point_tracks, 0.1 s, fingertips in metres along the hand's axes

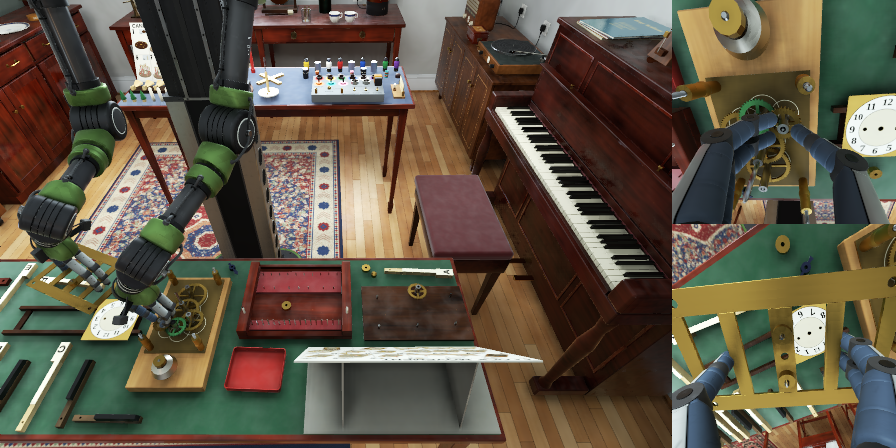R -628 127 879, 1 71 71, 92 27 -28, 109, tips 0 -63 146, 12 63 147, -12 63 147. L -428 226 855, 6 71 70, -98 -7 16, 15, tips 0 16 146, 12 -16 147, -12 -16 146. Base. Camera 1655, -1 -71 -71
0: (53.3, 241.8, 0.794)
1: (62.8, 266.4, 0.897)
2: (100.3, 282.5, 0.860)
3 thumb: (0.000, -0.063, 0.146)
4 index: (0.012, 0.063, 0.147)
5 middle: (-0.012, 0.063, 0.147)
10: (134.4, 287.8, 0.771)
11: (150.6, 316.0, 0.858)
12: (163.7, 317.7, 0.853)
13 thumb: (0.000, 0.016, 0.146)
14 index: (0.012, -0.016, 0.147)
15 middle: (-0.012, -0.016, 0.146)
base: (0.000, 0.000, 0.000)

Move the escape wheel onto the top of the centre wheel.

0: (53.0, 241.2, 0.793)
1: (64.6, 266.8, 0.894)
2: (97.8, 281.1, 0.861)
3 thumb: (0.000, -0.028, 0.147)
4 index: (0.012, 0.037, 0.149)
5 middle: (-0.012, 0.036, 0.149)
10: (135.6, 289.1, 0.776)
11: (153.0, 317.3, 0.862)
12: (163.0, 318.5, 0.858)
13 thumb: (0.000, 0.011, 0.145)
14 index: (0.012, -0.011, 0.147)
15 middle: (-0.012, -0.012, 0.146)
